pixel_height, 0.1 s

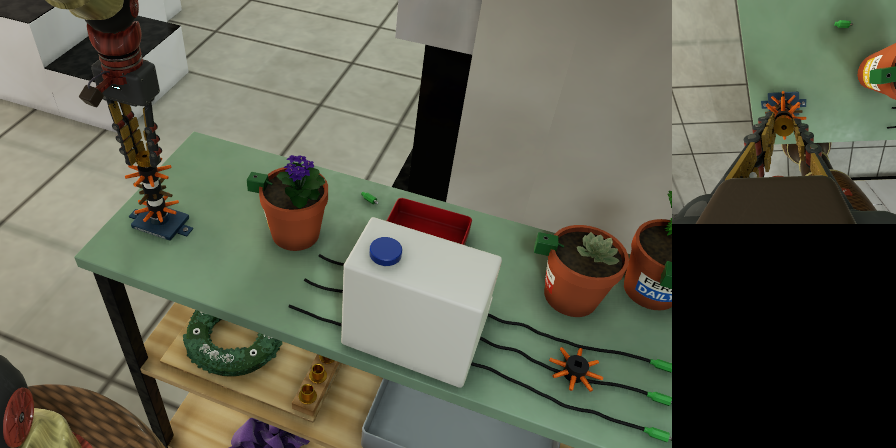R -331 737 918, 0 100 0, 92 0 -39, 29. Base. Camera 914, 1 70 71, 100 -1 0

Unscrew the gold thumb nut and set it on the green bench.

R143151178500447500471 B500500500
